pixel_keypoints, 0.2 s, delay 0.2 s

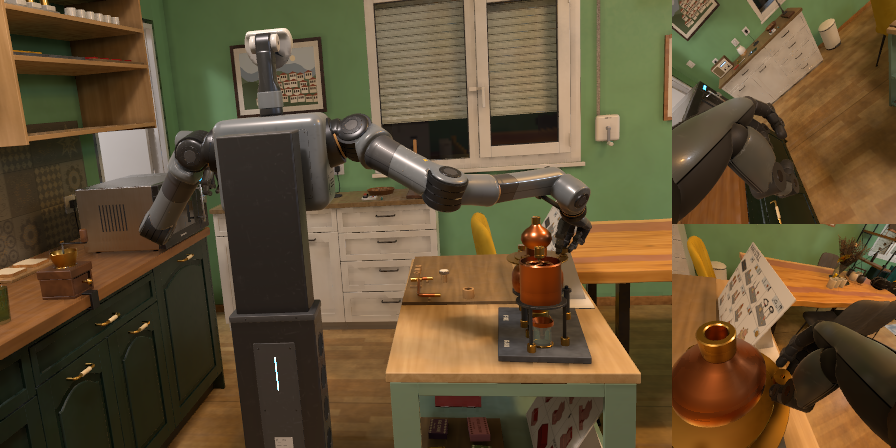R 630 65 1737, -15 88 45, 76 -19 63, 24, tips 17 27 123, 25 68 124, 6 66 123, -14 43 56. L -432 -103 2198, 8 98 19, -22 21 -95, 17, tips 17 -23 108, 26 -69 109, 6 -44 75, -13 -40 67. Base. Camera 1464, -8 -98 -20

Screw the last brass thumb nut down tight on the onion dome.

R735469515727536493724529506t500500500i500501500m500501500r500500500 L373404500375456500379454500t500501500i500500500m500500500r500500499 B500500500
